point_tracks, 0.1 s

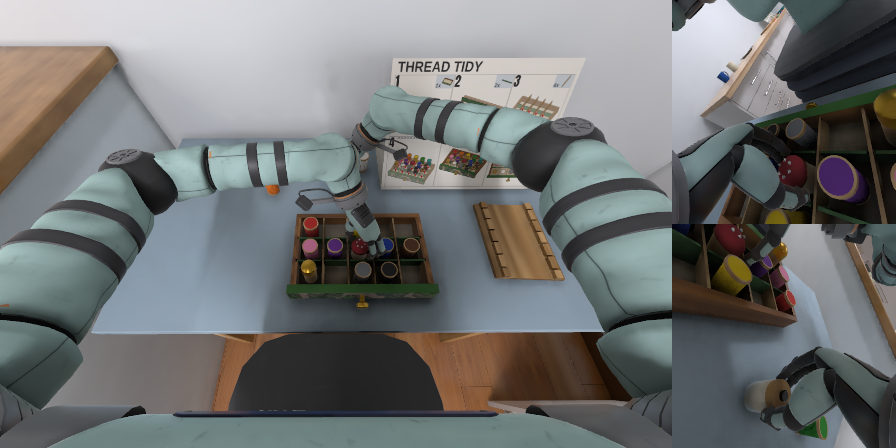R 18 -125 639, -5 28 96, -87 45 -18, 33, tips 13 15 104, 18 61 105, 4 60 105. L 54 47 525, -2 51 86, -71 -61 35, 45, tips 12 -9 105, 18 -67 105, 3 -67 105. Base. Head 0 52. Camera 532, 0 -51 -86
0: (346.5, 149.8, 0.524)
1: (350.7, 171.4, 0.644)
2: (333.2, 179.8, 0.634)
3: (0.013, 0.015, 0.104)
4: (0.018, 0.061, 0.105)
5: (0.004, 0.060, 0.105)
10: (367.1, 214.8, 0.422)
11: (348.9, 235.2, 0.536)
12: (371.3, 254.5, 0.514)
13: (0.012, -0.009, 0.105)
14: (0.018, -0.067, 0.105)
15: (0.003, -0.067, 0.105)
base: (0.000, 0.000, 0.000)
head: (-0.001, 0.901)

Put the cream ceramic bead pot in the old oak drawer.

0: (346.7, 147.3, 0.517)
1: (348.3, 170.8, 0.636)
2: (335.8, 176.8, 0.629)
3: (0.014, 0.025, 0.103)
4: (0.018, 0.055, 0.105)
5: (0.004, 0.059, 0.105)
10: (368.4, 206.6, 0.401)
11: (348.7, 229.3, 0.516)
12: (373.0, 250.0, 0.492)
14: (0.018, -0.069, 0.105)
15: (0.003, -0.069, 0.105)
